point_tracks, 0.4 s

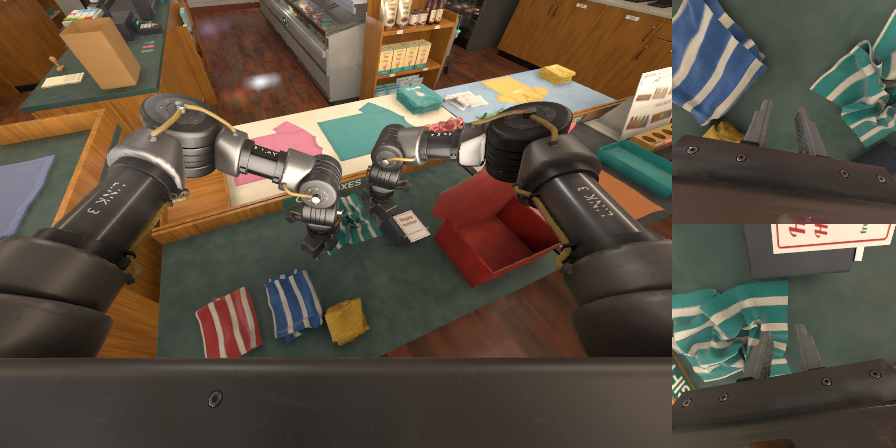R 127 -11 746, 0 58 81, 55 68 -48, 29. L -44 83 667, -5 55 83, 58 -66 47, 30. Base. Head 0 54. Camera 1505, 0 -58 -81
0: (378.9, 195.2, 0.648)
1: (368.5, 214.8, 0.758)
2: (377.7, 224.8, 0.734)
10: (319.9, 229.4, 0.567)
11: (325.4, 244.8, 0.679)
12: (315.0, 257.0, 0.655)
base: (0.000, 0.000, 0.000)
head: (-0.001, 0.950)

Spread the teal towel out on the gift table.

0: (380.7, 194.7, 0.662)
1: (370.6, 213.9, 0.772)
2: (378.9, 224.1, 0.748)
10: (319.6, 226.1, 0.586)
11: (323.5, 241.2, 0.698)
12: (317.9, 255.0, 0.671)
head: (-0.002, 0.949)
